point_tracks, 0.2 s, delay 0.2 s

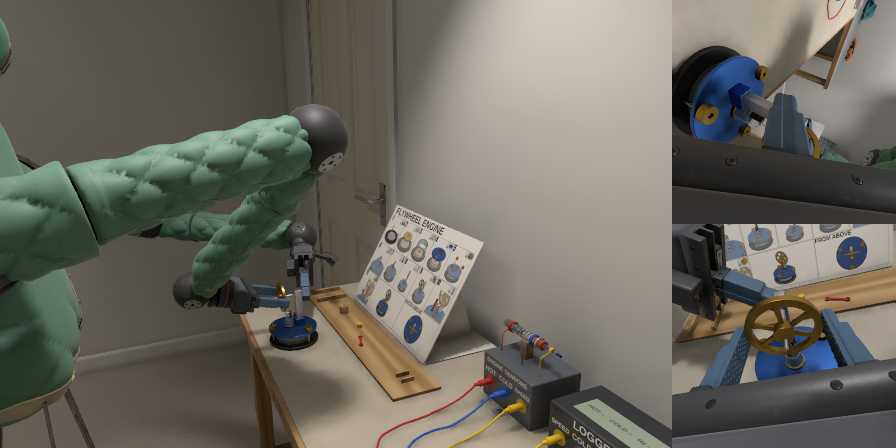R -137 178 1264, 91 14 40, 36 23 -90, 71. L -75 177 1300, 10 68 -73, 0 -73 -68, 0. Base. Camera 615, -5 -96 -26
0: (229.9, 292.2, 1.216)
1: (273.8, 289.8, 1.305)
2: (283.7, 303.1, 1.223)
10: (302.4, 259.1, 1.388)
11: (304.7, 291.3, 1.293)
12: (305.1, 296.4, 1.307)
base: (0.000, 0.000, 0.000)

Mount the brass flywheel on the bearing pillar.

0: (231.1, 291.5, 1.219)
1: (275.6, 289.7, 1.303)
2: (284.2, 301.7, 1.230)
10: (302.4, 258.9, 1.388)
11: (304.7, 291.2, 1.294)
12: (305.0, 296.3, 1.307)
